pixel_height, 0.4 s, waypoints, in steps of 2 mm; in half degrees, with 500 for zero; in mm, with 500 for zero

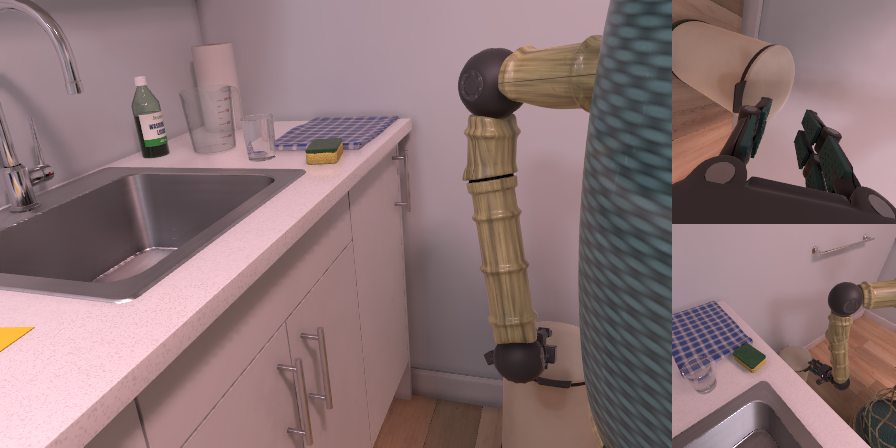R 366 719 1036, 42 44 79, 16 -89 42, 42. Camera 1209, -3 36 93, 100 9 0

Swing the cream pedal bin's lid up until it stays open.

R548379207516491498495
